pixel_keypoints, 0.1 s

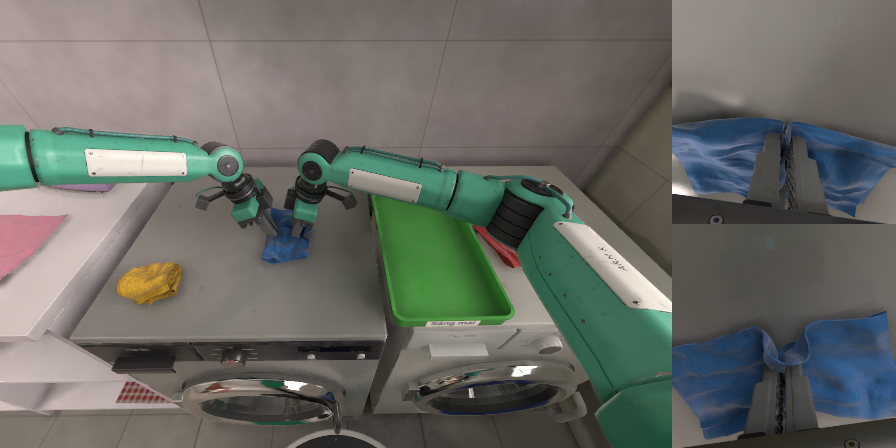R -99 16 676, -32 67 67, 1 71 -70, 4. L -160 15 677, 33 67 67, -2 -70 71, 7. Base. Head 0 45. Camera 510, 0 -71 -71

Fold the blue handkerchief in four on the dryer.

R471438456459489466457502457 L405438457434488467432503457 B500500500
